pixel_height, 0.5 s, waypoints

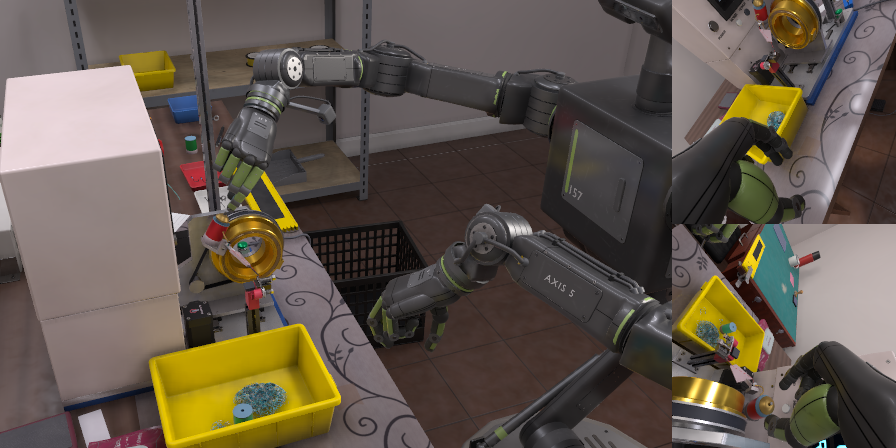R -163 552 998, -48 86 -17, 11 -13 -99, 19, tips 15 23 125, 15 70 125, 6 43 75, -10 40 66, -22 39 60. L 103 670 796, 1 100 0, 96 0 -27, 42, tips 15 -19 125, 24 -76 126, 6 -76 126, -10 -40 66, -21 -39 60. Camera 811, 0 52 86, 100 0 0

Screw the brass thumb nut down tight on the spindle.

R232199256532441511499t500500499i500501500m500500500r500500500l501500500 L409338141500500500499t500500500i500500500m500500500r500500499l500500500
